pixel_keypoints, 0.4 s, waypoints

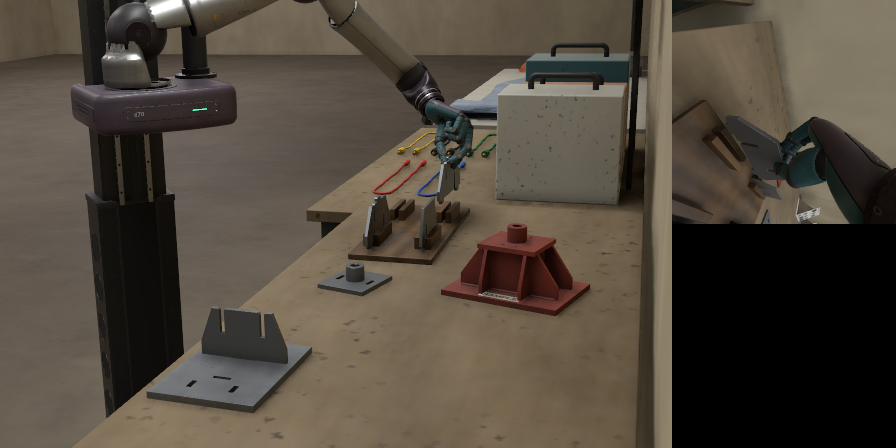R 238 -133 1997, -20 86 -47, 95 6 -30, 1, tips 16 37 124, 24 53 126, 6 53 126, -10 42 57, -22 41 52. Base. Camera 521, -2 -97 -26

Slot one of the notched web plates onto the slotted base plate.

R620326498608395498615395498t501519493i498490496m499490495r500500500l500500499 B500500500
